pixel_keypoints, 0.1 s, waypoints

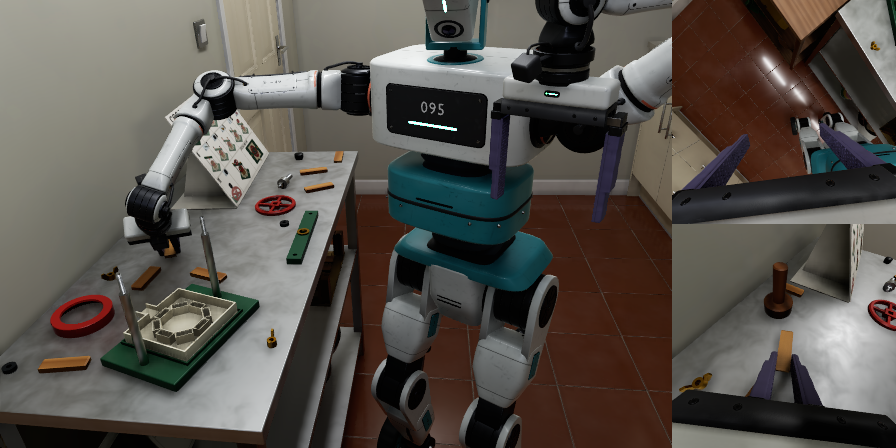R -390 57 1280, -12 37 92, 97 -16 18, 25. L 288 -34 752, 7 88 46, -77 -25 58, 128. Base. Camera 641, -7 -88 -46

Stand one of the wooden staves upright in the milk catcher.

R323501496325530497340527495 L717335500657445500764481500 B499500500
